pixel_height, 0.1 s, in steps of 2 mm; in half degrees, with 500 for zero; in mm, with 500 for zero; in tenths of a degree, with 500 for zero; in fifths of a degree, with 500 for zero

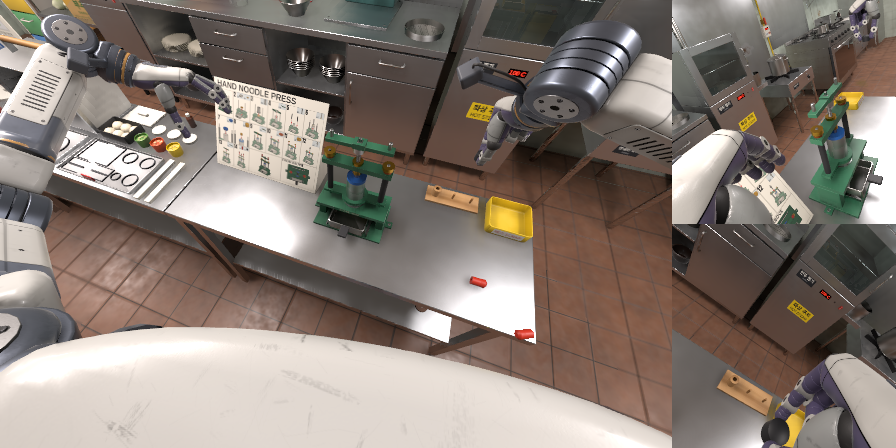R 282 342 375, 1 100 -1, 40 0 92, 10, tips 16 28 124, 16 62 126, 7 45 63, -10 43 56, -22 42 51. L -290 362 500, 39 90 -21, -84 26 -47, 90, tips 15 6 124, 20 -99 125, 4 -99 125, -12 -99 121, -28 -99 105. Base. Head 9 58. Camera 1505, 0 85 53, 100 0 0

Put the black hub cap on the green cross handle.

R456137587500479501490t501508498i502491498m500500501r500500500l501499500 L205119572500500500501t500500500i500499500m500501500l500501500 B500500500 E500500
